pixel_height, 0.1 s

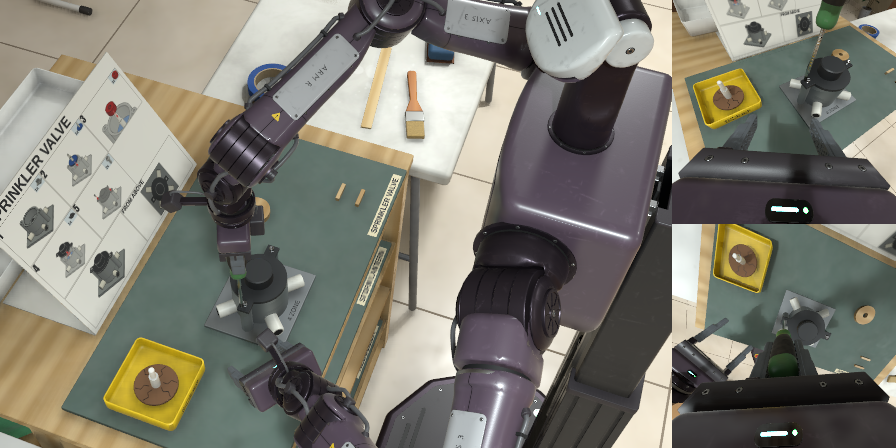R -137 1184 780, -1 100 0, -9 0 100, 29. L -108 1304 662, -44 65 62, 82 0 58, 76. Base. Camera 1434, 1 81 58, 100 -1 0

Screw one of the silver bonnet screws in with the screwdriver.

R237257249501551499471 L256359130 B500500500
